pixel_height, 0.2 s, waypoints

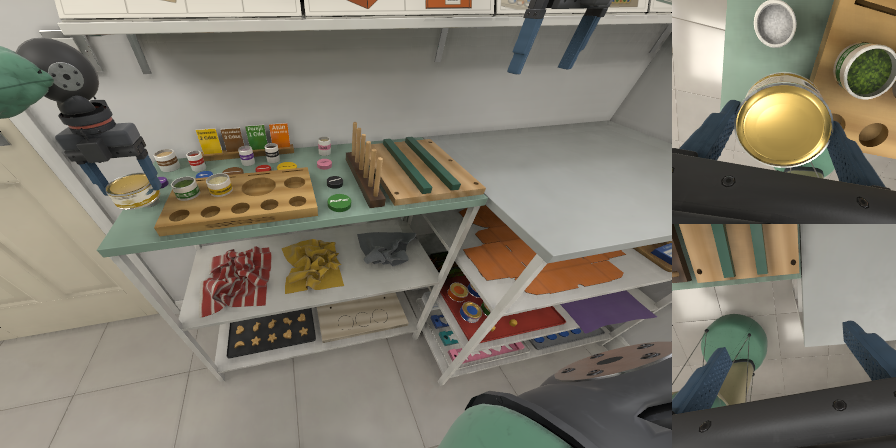R 359 89 519, 0 100 0, 94 0 34, 110. L -428 300 454, 0 100 0, 98 0 20, 83. Base. Camera 398, 0 67 75, 100 0 0

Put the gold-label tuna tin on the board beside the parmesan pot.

R542062308 L151171120500500500491 B500500500
